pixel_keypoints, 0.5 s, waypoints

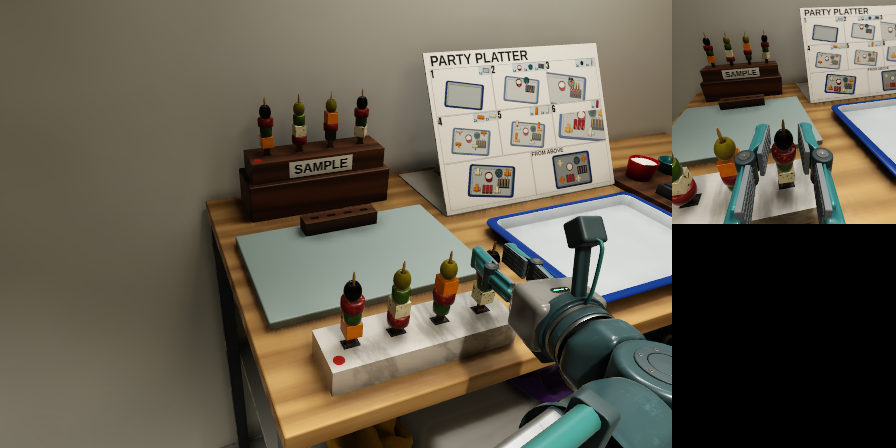R 189 42 558, -20 -41 89, 98 -8 19, 29. Base. Camera 442, 3 -86 -52

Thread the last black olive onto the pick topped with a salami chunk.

R739549424645511455685505456 B500500500
